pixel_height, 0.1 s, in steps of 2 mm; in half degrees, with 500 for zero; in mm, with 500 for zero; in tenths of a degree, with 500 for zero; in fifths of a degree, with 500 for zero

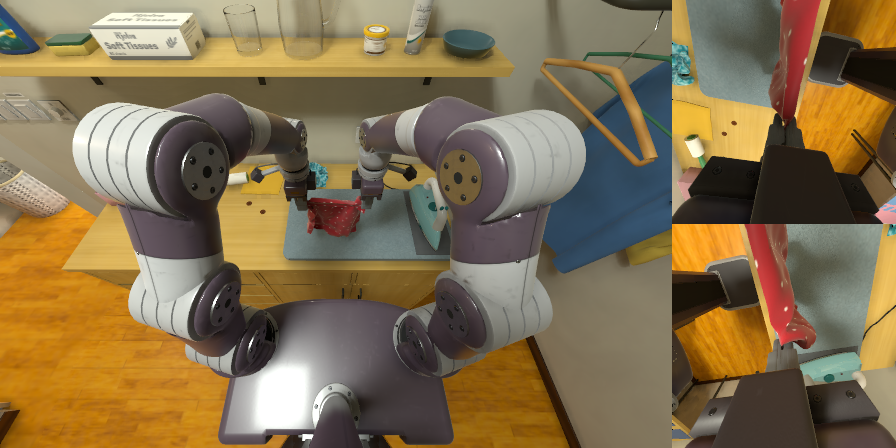R 86 502 390, 1 100 0, -1 0 100, 2. L -95 504 388, 0 100 1, 0 1 -100, 6. Base. Head 0 57. Camera 1679, 0 84 54, 100 0 0

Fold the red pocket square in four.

R365203588500500500501 L302203588500500500498 B500500500
